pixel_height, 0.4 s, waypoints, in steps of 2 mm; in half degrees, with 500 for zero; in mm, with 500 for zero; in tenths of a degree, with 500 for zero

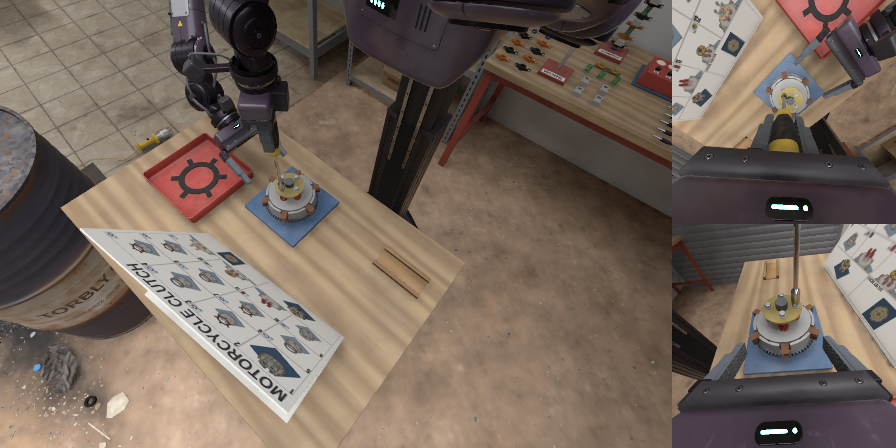R -153 603 488, 64 54 -55, -65 0 -76, 110. L -107 431 412, 1 100 0, 1 0 100, 29. Base. Camera 1539, 4 88 47, 100 -4 0

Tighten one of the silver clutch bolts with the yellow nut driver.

R264164468 L269140551500500500471 B500500500
